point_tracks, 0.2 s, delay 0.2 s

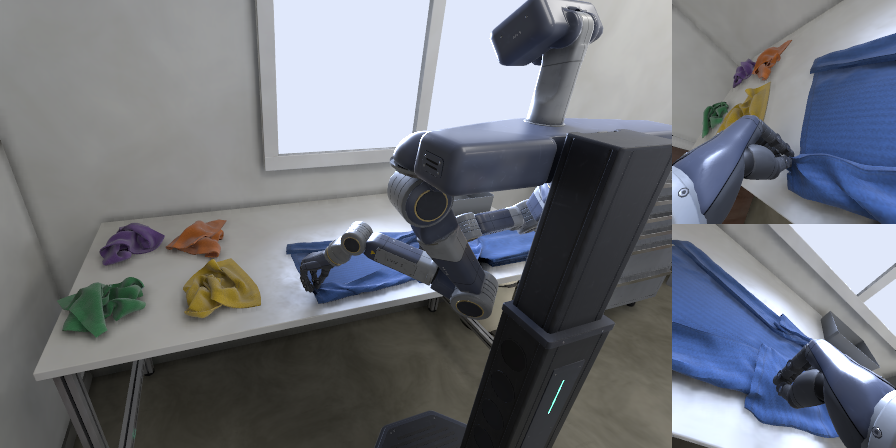R 280 115 1172, -8 81 58, -26 -58 77, 0, tips 12 42 123, 22 48 125, 4 51 125, -12 51 122, -28 53 109. L -57 175 1068, -9 87 48, 86 31 -40, 0, tips 13 -44 124, 22 -53 126, 1 -51 125, -12 -47 122, -28 -49 110. Base. Camera 1491, 4 -89 -46
0: (431.7, 228.8, 1.103)
1: (424.4, 261.2, 1.165)
2: (421.6, 257.1, 1.180)
3: (0.012, 0.042, 0.123)
4: (0.022, 0.048, 0.125)
5: (0.004, 0.051, 0.125)
6: (-0.012, 0.051, 0.122)
7: (-0.028, 0.053, 0.109)
10: (318.1, 248.5, 1.011)
11: (318.2, 284.6, 1.064)
12: (312.4, 282.0, 1.072)
13: (0.013, -0.044, 0.124)
14: (0.022, -0.053, 0.126)
15: (0.001, -0.051, 0.125)
16: (-0.012, -0.047, 0.122)
17: (-0.028, -0.049, 0.110)
base: (0.000, 0.000, 0.000)

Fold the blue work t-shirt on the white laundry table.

0: (433.0, 229.0, 1.100)
1: (430.1, 265.1, 1.149)
2: (418.7, 254.4, 1.188)
3: (0.013, 0.020, 0.124)
4: (0.023, 0.070, 0.126)
5: (0.004, 0.072, 0.125)
6: (-0.013, 0.072, 0.122)
7: (-0.028, 0.071, 0.109)
10: (317.5, 247.3, 1.017)
11: (317.3, 283.1, 1.072)
12: (311.6, 280.3, 1.080)
13: (0.021, -0.086, 0.098)
14: (0.018, -0.025, 0.112)
15: (0.005, -0.039, 0.119)
17: (-0.028, -0.050, 0.110)
